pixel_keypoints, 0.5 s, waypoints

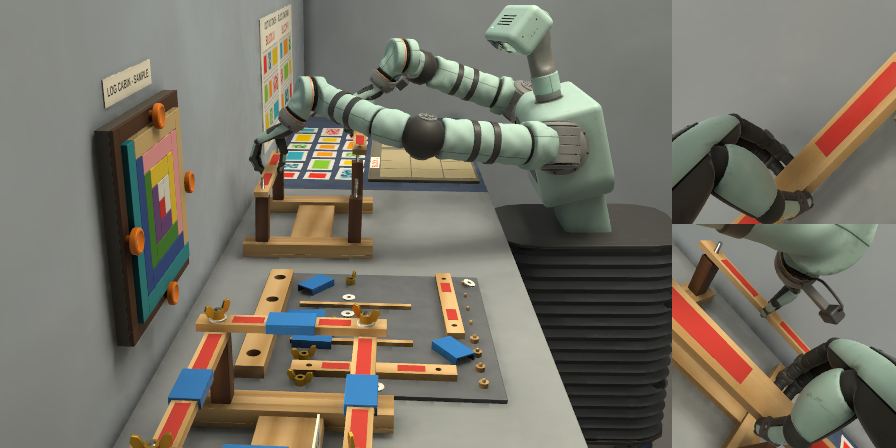R 54 -217 1818, 0 94 33, -100 -1 3, 25, tips 13 18 104, 17 55 105, 3 56 105. L -152 -128 1781, 0 94 34, 100 2 -5, 25, tips 13 -20 104, 17 -57 105, 3 -57 105. Base. Camera 625, 0 -94 -33

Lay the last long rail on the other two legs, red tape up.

R522285500528362500515361500t502517496i500489497m500495498 L433344501440420502427420501t500483495i500512497m500506498 B500500500
